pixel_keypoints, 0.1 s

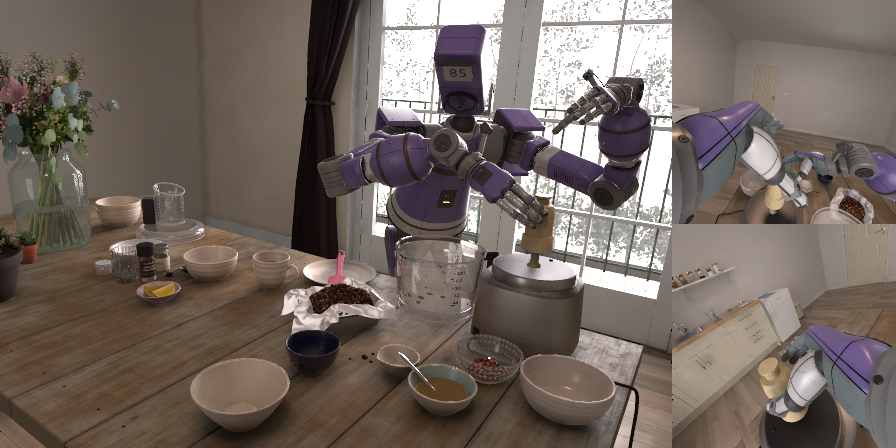R 397 -32 1057, 80 60 8, -10 27 -96, 65, tips 15 8 124, 21 85 125, 4 90 125, -12 93 122. L 490 -220 1129, -81 59 1, 12 15 98, 96, tips 15 12 123, 21 -106 124, 4 -106 125, -13 -107 122. Camera 539, 3 -96 -28

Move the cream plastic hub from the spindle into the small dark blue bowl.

R655425500696473497707486504t500504500i500495500m500495500r500496500 L772296500
